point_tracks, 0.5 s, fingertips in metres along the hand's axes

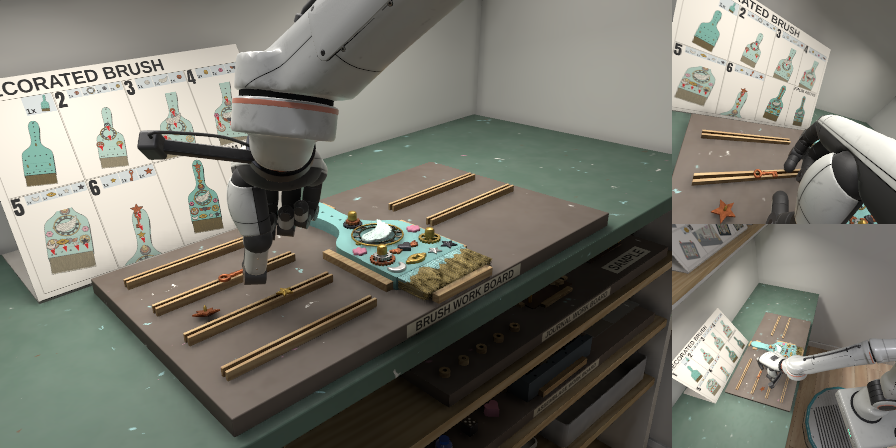R -100 45 747, -10 85 51, -10 -52 85, 17, tips 24 40 155, 24 94 157, 9 62 105, -14 57 94, -30 55 84. Base. Camera 1205, -4 -91 -41
0: (255.8, 172.1, 0.686)
1: (252.5, 269.3, 0.732)
2: (252.9, 251.8, 0.763)
3 thumb: (0.024, 0.040, 0.155)
4 index: (0.024, 0.094, 0.157)
5 middle: (0.009, 0.062, 0.105)
6 ring: (-0.014, 0.057, 0.094)
7 little: (-0.030, 0.055, 0.084)
base: (0.000, 0.000, 0.000)

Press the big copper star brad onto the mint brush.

0: (242.6, 185.6, 0.658)
1: (231.8, 279.5, 0.714)
2: (244.4, 260.8, 0.743)
6 ring: (-0.014, 0.057, 0.093)
7 little: (-0.030, 0.056, 0.084)
